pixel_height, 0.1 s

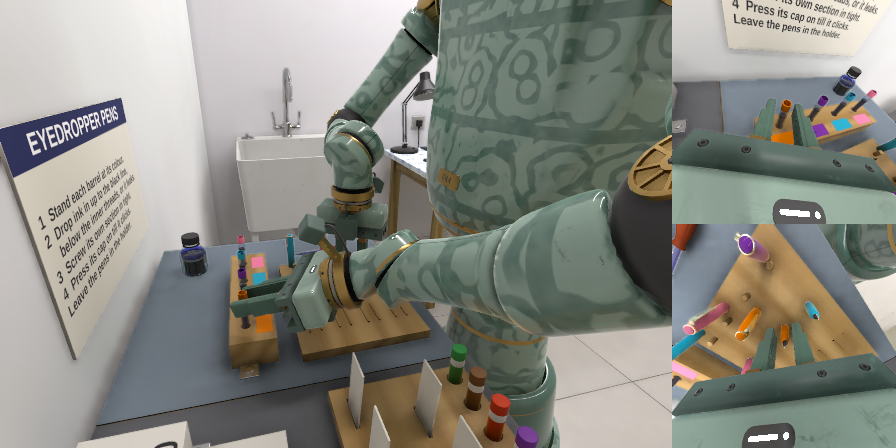R 26 327 569, 0 100 1, 95 0 -30, 22. L -118 284 411, -92 34 19, 20 -1 98, 24. Base. Camera 367, 0 39 92, 100 0 0

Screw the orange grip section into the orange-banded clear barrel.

R350268041500500500500 L246300083
